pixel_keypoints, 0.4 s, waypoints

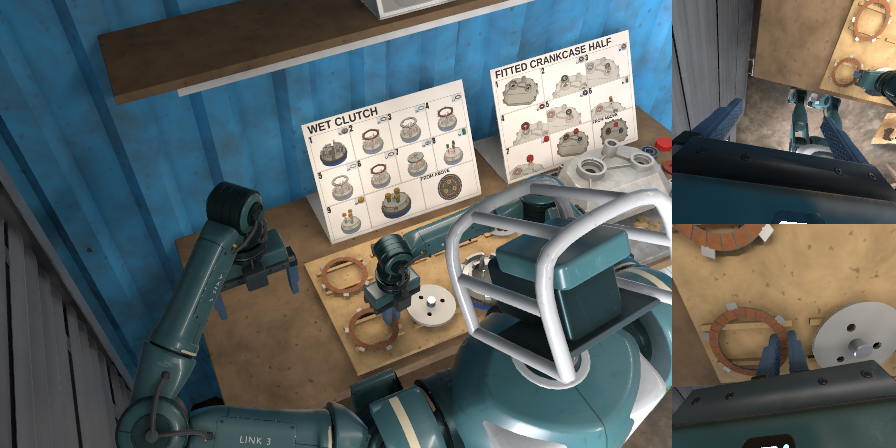R 120 199 1313, 5 68 73, 85 -42 33, 12. L -125 119 982, 6 68 73, 92 -32 22, 110. Base. Camera 1126, -6 -68 -73

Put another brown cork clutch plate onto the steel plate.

R568554476563611480570603477
